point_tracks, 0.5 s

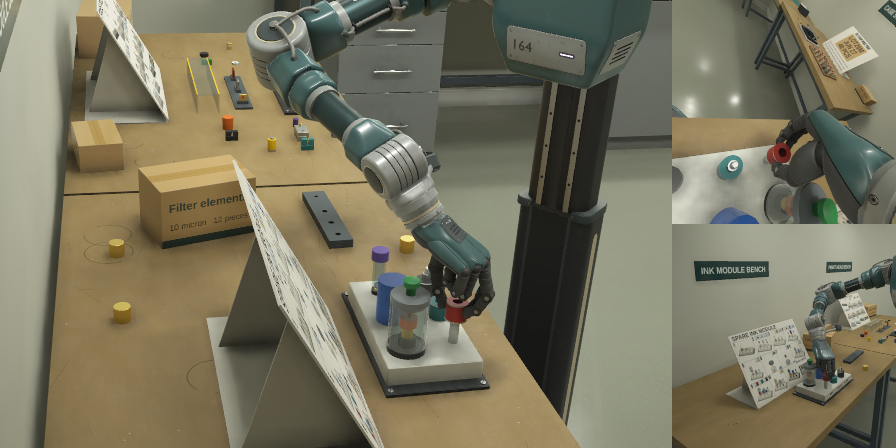R 174 114 1422, -4 90 43, 91 21 -37, 24, tips 14 26 124, 24 65 125, 6 65 125, -10 42 56, -22 42 51. Base. Camera 803, 5 -90 -43
0: (464.4, 226.9, 1.370)
1: (442.3, 298.7, 1.430)
2: (471.4, 306.1, 1.414)
3: (0.014, 0.026, 0.124)
4: (0.024, 0.065, 0.125)
5: (0.006, 0.065, 0.125)
6: (-0.010, 0.042, 0.056)
7: (-0.022, 0.042, 0.051)
base: (0.000, 0.000, 0.000)

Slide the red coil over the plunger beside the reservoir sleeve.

0: (464.3, 227.0, 1.369)
1: (447.1, 300.0, 1.427)
2: (466.3, 304.8, 1.416)
3: (0.016, 0.040, 0.121)
4: (0.023, 0.057, 0.124)
5: (0.006, 0.059, 0.123)
6: (-0.011, 0.042, 0.056)
7: (-0.021, 0.041, 0.051)
